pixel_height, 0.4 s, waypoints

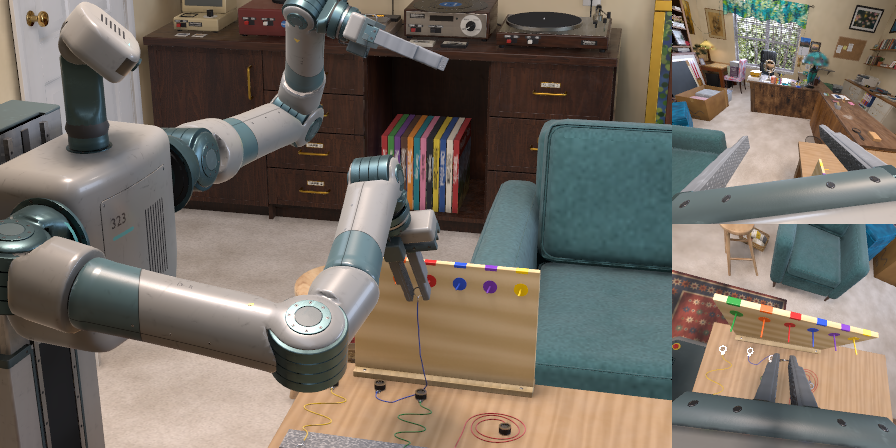R 120 807 1669, 27 89 36, 95 -19 -26, 17. L 171 492 1956, 90 35 -26, -17 -27 -95, 128. Camera 1020, -1 38 93, 100 2 0

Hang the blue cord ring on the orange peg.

R392285209499500504495 L436060528500500500500
